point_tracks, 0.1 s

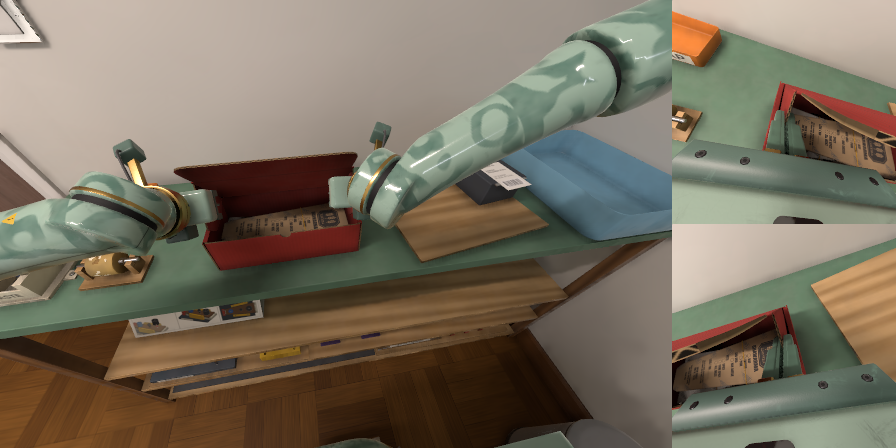R 33 -64 477, -12 -11 99, 99 -6 12, 2. L -251 -29 443, -14 -10 99, 98 -18 12, 2. Base. Head -10 46. Camera 447, 0 -70 -72
0: (366.3, 190.2, 0.359)
1: (346.0, 192.0, 0.476)
2: (356.6, 191.5, 0.478)
10: (165.8, 211.2, 0.325)
11: (208.4, 206.8, 0.445)
12: (196.3, 208.8, 0.442)
base: (0.000, 0.000, 0.000)
head: (-0.168, 0.801)

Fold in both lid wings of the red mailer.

0: (367.5, 213.4, 0.370)
1: (347.3, 201.1, 0.484)
2: (356.8, 200.5, 0.486)
10: (172.0, 236.4, 0.336)
11: (210.2, 216.4, 0.452)
12: (199.3, 218.1, 0.450)
